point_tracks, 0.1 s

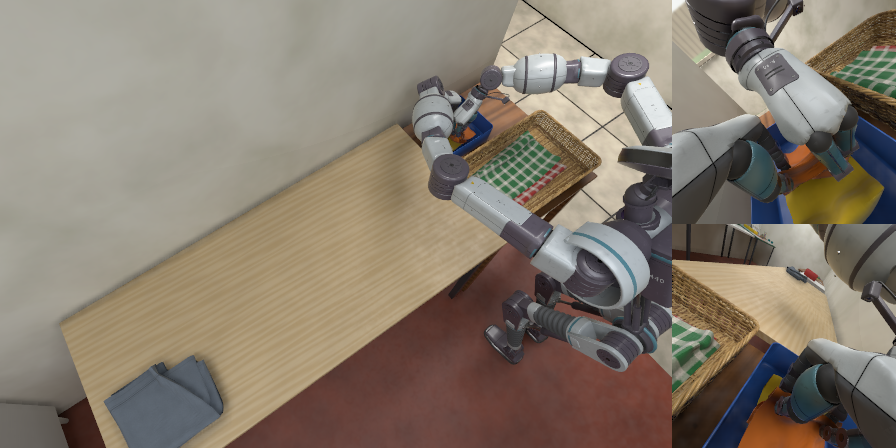R 527 -394 1791, 4 43 90, -82 53 -22, 0, tips 21 47 154, 28 67 155, 9 66 156. L 476 -465 1821, 3 43 90, -82 52 -22, 0, tips 22 -46 154, 28 -66 155, 3 -61 154. Base. Camera 1500, -4 -43 -90
0: (465.0, 111.8, 1.683)
1: (460.1, 129.6, 1.793)
2: (456.5, 131.8, 1.788)
3: (0.021, 0.047, 0.154)
4: (0.028, 0.067, 0.155)
5: (0.009, 0.066, 0.156)
10: (450.6, 96.6, 1.713)
11: (442.8, 117.1, 1.819)
12: (446.4, 114.9, 1.824)
13: (0.022, -0.046, 0.154)
14: (0.028, -0.066, 0.155)
15: (0.003, -0.061, 0.154)
base: (0.000, 0.000, 0.000)

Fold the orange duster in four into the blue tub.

0: (462.3, 115.0, 1.689)
1: (457.5, 132.5, 1.799)
2: (454.0, 134.7, 1.794)
3: (0.027, 0.088, 0.135)
4: (0.029, 0.042, 0.143)
5: (0.007, 0.051, 0.148)
10: (447.8, 99.5, 1.719)
11: (440.2, 119.7, 1.825)
12: (443.7, 117.6, 1.830)
13: (0.026, -0.084, 0.136)
14: (0.029, -0.042, 0.144)
15: (0.007, -0.048, 0.148)
